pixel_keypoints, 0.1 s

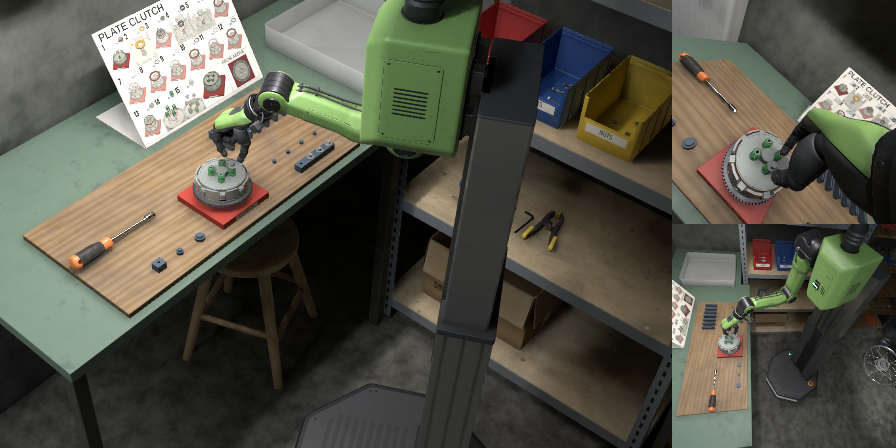R -231 -155 2073, -4 73 69, -90 -32 29, 14, tips 15 26 124, 15 67 126, 6 43 74, -10 40 66. Base. Camera 2317, 4 -73 -69

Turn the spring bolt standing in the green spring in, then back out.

R394338504402405504391400503t500500500i500500499m500500500r500500500 B500500500
